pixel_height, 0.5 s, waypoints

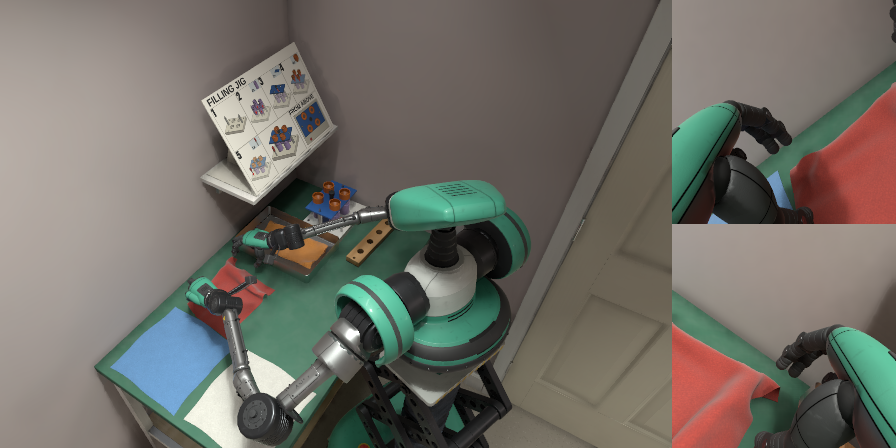R -273 1189 1054, -35 94 8, -84 -35 41, 61, tips 15 9 125, 24 85 125, 7 85 125, -10 40 66, -21 39 59. L -372 1190 896, -21 93 30, 70 35 -62, 61, tips 15 -9 124, 24 -85 125, 6 -85 125, -10 -40 66, -22 -39 60. Base. Camera 1273, 1 70 71, 100 -1 0

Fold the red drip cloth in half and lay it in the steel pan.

R264275064488500463501t500500500i500500500m500500500l499500500 L222317062468517476499t500500500i500500500m500500500r500500499l500500500 B500500500
